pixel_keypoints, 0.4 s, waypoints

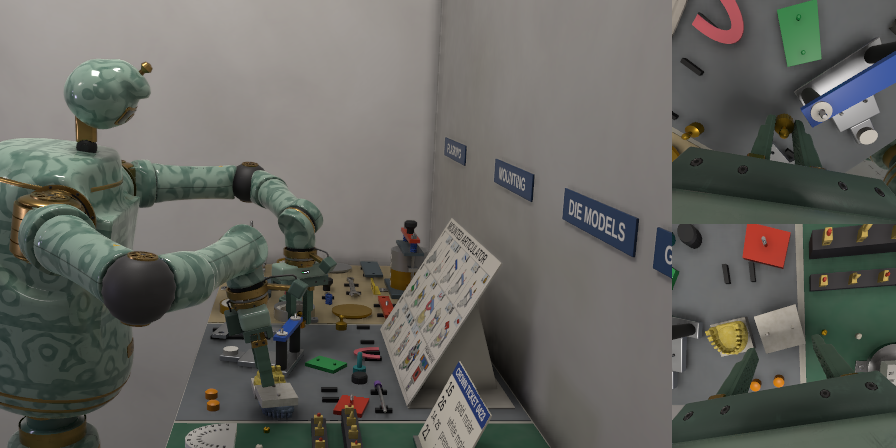R -122 246 1322, 17 96 23, 22 19 -96, 73. L -77 199 1638, -2 98 19, -86 8 -51, 24. Base. Camera 1426, 3 -98 -19

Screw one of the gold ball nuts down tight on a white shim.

R414616500424699502431732498 L464522492460609490466603495 B500500500
